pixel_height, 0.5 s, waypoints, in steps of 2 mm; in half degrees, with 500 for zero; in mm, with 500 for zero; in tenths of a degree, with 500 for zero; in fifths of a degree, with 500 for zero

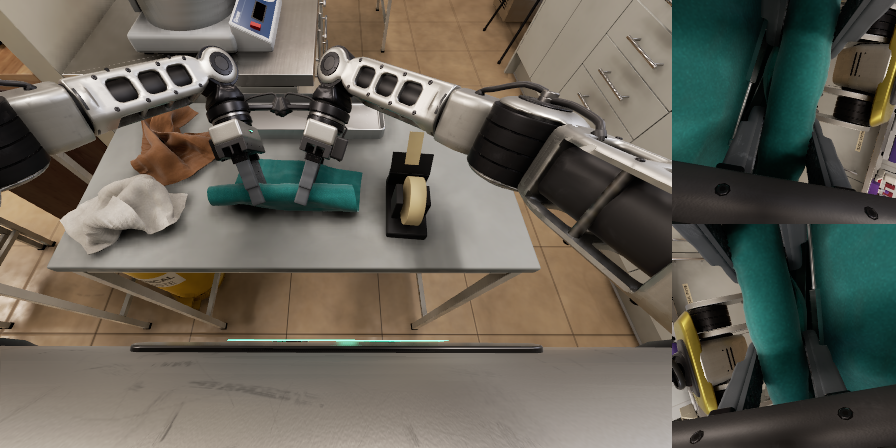R -57 411 274, -31 61 -73, 0 77 64, 34. L -132 411 274, 31 61 -73, 0 -77 -64, 35. Base. Head 0 62. Camera 1253, 0 88 47, 100 0 0

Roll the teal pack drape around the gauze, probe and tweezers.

R303196421497500500498 L260196421498500500499 B500500500 E501499
